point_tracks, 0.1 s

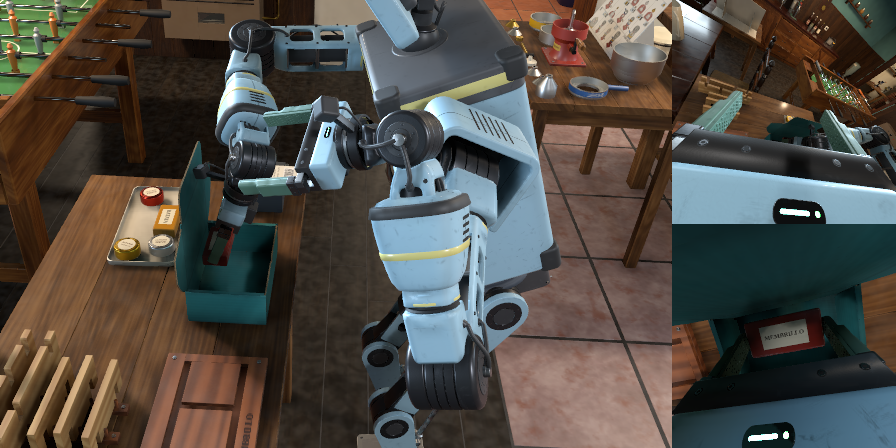R -239 34 1452, -40 73 56, 3 -60 80, 100. L -99 -97 954, -91 4 41, 21 -81 55, 110. Base. Camera 1002, 4 -81 -59
0: (236.8, 195.4, 1.386)
1: (212.9, 258.2, 1.404)
2: (222.6, 222.1, 1.500)
10: (343.3, 143.2, 0.905)
11: (273.9, 115.5, 0.990)
12: (247.7, 188.9, 0.919)
base: (0.000, 0.000, 0.000)

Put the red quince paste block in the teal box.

0: (236.0, 201.6, 1.393)
1: (212.4, 263.3, 1.413)
2: (221.7, 228.3, 1.506)
10: (343.4, 143.2, 0.905)
11: (273.9, 115.5, 0.989)
12: (247.8, 188.9, 0.918)
